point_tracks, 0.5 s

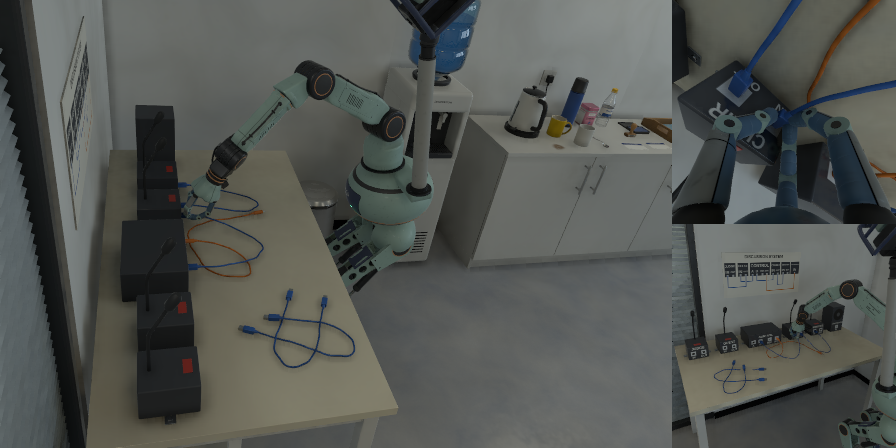R -463 -32 1818, -60 69 40, 41 69 -59, 10, tips 0 -17 147, 11 8 144, -2 9 142. Base. Camera 1821, 14 -83 -54
0: (207.7, 185.4, 1.770)
1: (186.9, 209.5, 1.827)
2: (189.4, 216.1, 1.809)
3: (0.000, -0.017, 0.147)
4: (0.011, 0.008, 0.144)
5: (-0.002, 0.009, 0.142)
base: (0.000, 0.000, 0.000)

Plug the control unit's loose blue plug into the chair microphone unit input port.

0: (207.1, 185.1, 1.768)
1: (186.8, 210.4, 1.822)
2: (188.4, 214.7, 1.810)
3: (0.000, -0.004, 0.139)
4: (-0.002, -0.001, 0.136)
5: (0.004, 0.002, 0.136)
base: (0.000, 0.000, -0.001)
